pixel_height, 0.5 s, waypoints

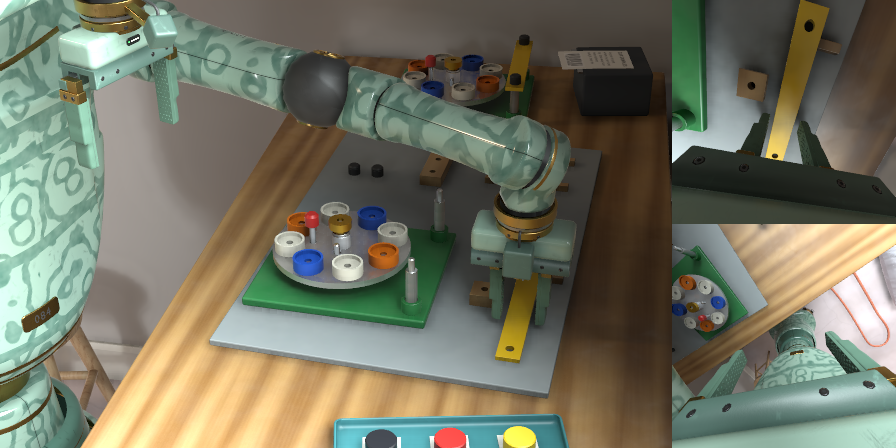R -233 500 1050, 0 100 0, -57 0 -82, 110. L 188 764 1085, 1 100 6, 96 1 -29, 40. Base. Camera 794, -2 51 86, 100 4 0

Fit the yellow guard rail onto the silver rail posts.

R128131294 L518312025500500499500 B500500500
